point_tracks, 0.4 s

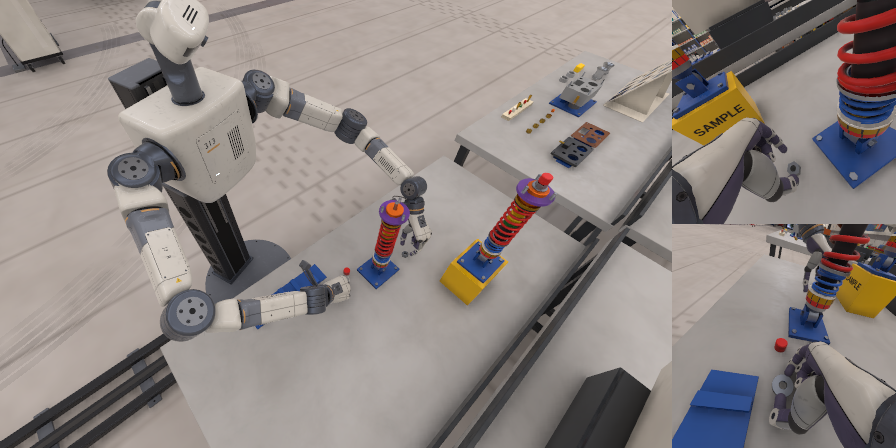R -12 218 1074, -19 29 94, 90 -33 28, 17, tips 17 24 107, 17 68 108, 6 45 64, -10 42 58, -22 41 52. L 260 86 1117, -24 69 68, -54 -68 50, 22, tips 15 -21 124, 15 -72 125, 6 -43 75, -10 -40 66, -22 -39 60. Base. Camera 987, 3 -60 -80
0: (338.3, 282.0, 0.961)
1: (326.7, 287.8, 1.069)
2: (336.3, 283.7, 1.079)
3: (0.017, 0.024, 0.107)
4: (0.017, 0.068, 0.108)
5: (0.006, 0.045, 0.064)
6: (-0.010, 0.042, 0.058)
7: (-0.022, 0.041, 0.052)
10: (421.1, 224.0, 1.036)
11: (403.1, 242.7, 1.128)
12: (410.6, 251.0, 1.107)
13: (0.015, -0.021, 0.124)
14: (0.015, -0.072, 0.125)
15: (0.006, -0.043, 0.075)
16: (-0.010, -0.040, 0.066)
17: (-0.022, -0.039, 0.060)
base: (0.000, 0.000, 0.000)

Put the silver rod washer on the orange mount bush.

0: (338.8, 276.7, 0.932)
1: (329.9, 281.7, 1.043)
2: (335.9, 279.7, 1.048)
3: (0.017, 0.028, 0.105)
4: (0.018, 0.061, 0.106)
6: (-0.011, 0.042, 0.058)
7: (-0.021, 0.041, 0.053)
10: (421.1, 224.0, 1.035)
11: (403.1, 242.7, 1.128)
12: (410.5, 250.9, 1.107)
13: (0.015, -0.022, 0.125)
16: (-0.010, -0.041, 0.066)
